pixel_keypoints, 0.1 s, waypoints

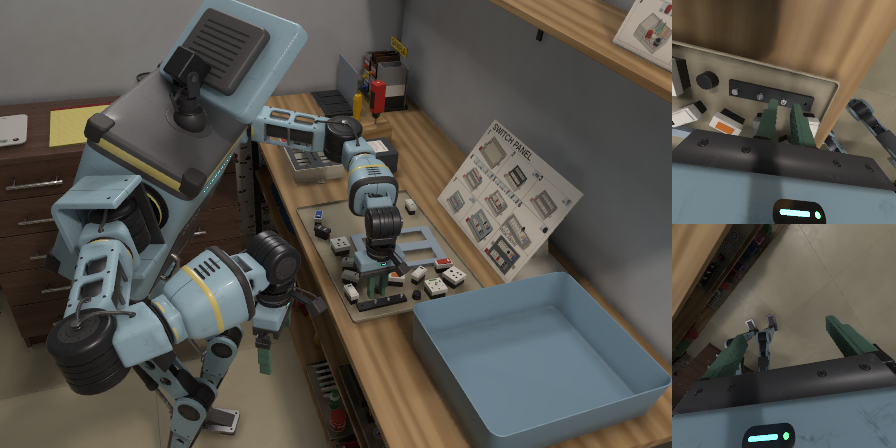R -113 223 1103, -4 81 59, -21 57 -79, 110. L 98 166 1441, -3 81 58, -94 17 -28, 19. Base. Camera 1027, 4 -81 -59

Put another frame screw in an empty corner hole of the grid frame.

R438606500449640500429716500 L542549507531609506546603507 B500500500
